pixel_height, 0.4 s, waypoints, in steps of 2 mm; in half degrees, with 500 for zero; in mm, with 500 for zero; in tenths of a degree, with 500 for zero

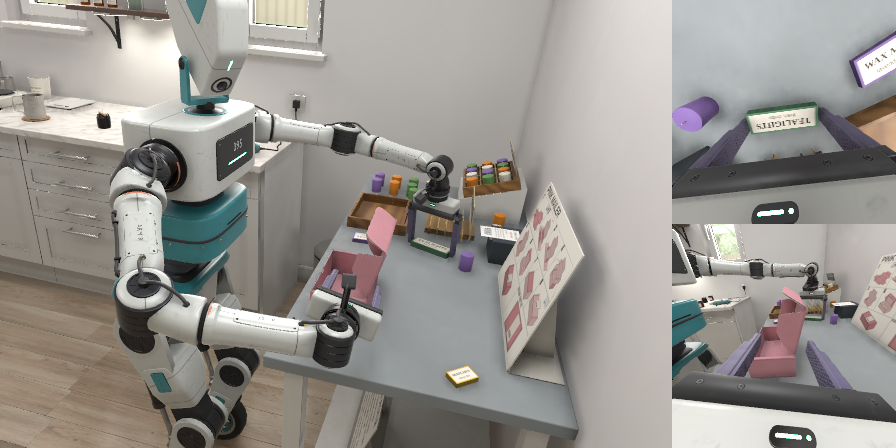R 80 547 882, 18 17 97, 95 23 -22, 84. L 342 677 1348, 8 99 12, -81 0 58, 128. Base. Camera 1554, 3 42 91, 100 -7 0

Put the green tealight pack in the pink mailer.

R354284503500500500501 L430244438500499500481 B500500500
